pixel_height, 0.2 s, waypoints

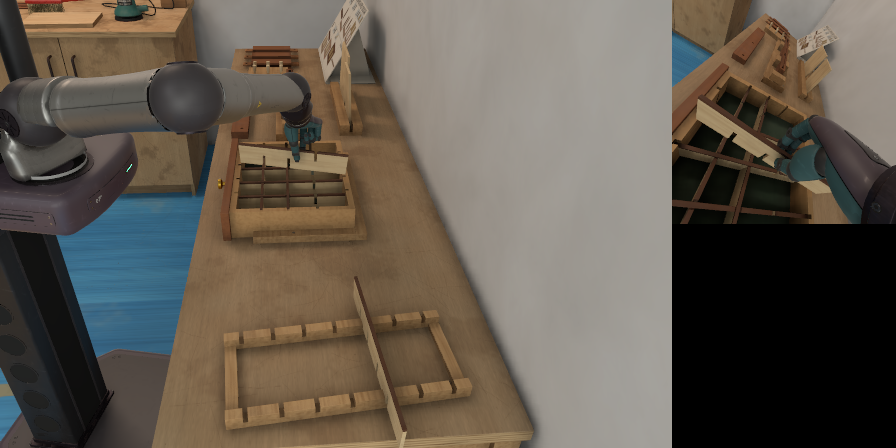R -77 595 1151, 0 100 5, 14 -5 99, 1, tips 15 40 125, 24 56 125, 7 56 126, -9 40 60, -20 38 56. Base. Camera 724, 1 57 82, 100 -2 0

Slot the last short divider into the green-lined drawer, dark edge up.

R295140129501484500499t502522491i497490497m499489495r500500500l501500500 B500500500
